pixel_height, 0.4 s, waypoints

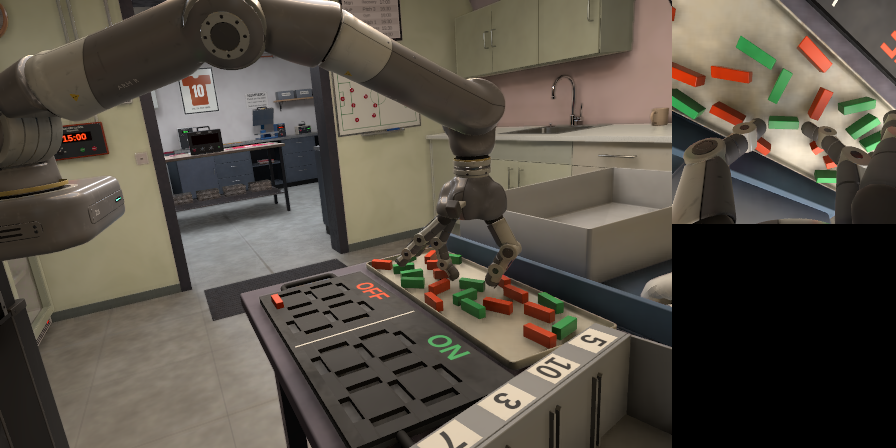R 211 299 733, -3 100 2, -79 -4 61, 48, tips 0 -36 175, 30 125 157, 0 34 178, -30 125 157. Camera 337, -3 24 97, 99 11 0

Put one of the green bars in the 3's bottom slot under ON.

R472274032500500500490t500503500i500498502m500494499r500498502
